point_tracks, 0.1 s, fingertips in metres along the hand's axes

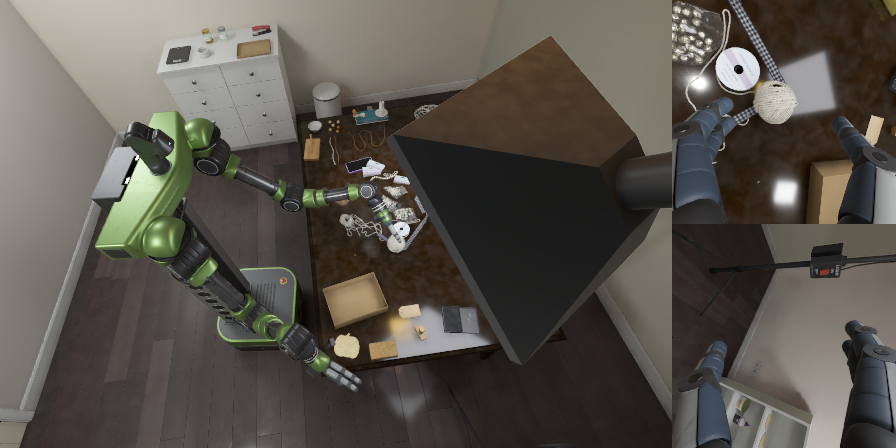R 35 511 1074, 79 61 2, 31 -37 -87, 126, tips 0 -75 146, 12 74 147, -12 74 147. L 259 27 1503, 47 55 69, 26 67 -70, 109, tips 0 63 146, 12 -63 147, -12 -63 147. Camera 1443, -8 -54 -83
0: (316.5, 359.3, 1.072)
1: (338.8, 381.0, 1.138)
2: (354.2, 383.0, 1.010)
3 thumb: (0.000, -0.075, 0.146)
4 index: (0.012, 0.074, 0.147)
5 middle: (-0.012, 0.074, 0.147)
10: (382.7, 213.9, 1.420)
11: (398.1, 239.1, 1.458)
12: (387.3, 219.6, 1.548)
13 thumb: (0.000, 0.063, 0.146)
14 index: (0.012, -0.063, 0.147)
15 middle: (-0.012, -0.063, 0.147)

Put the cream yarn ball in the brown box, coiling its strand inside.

0: (316.5, 359.3, 1.072)
1: (338.8, 381.0, 1.138)
2: (354.2, 382.9, 1.011)
10: (384.1, 219.8, 1.456)
11: (399.3, 244.1, 1.493)
12: (388.5, 224.9, 1.584)
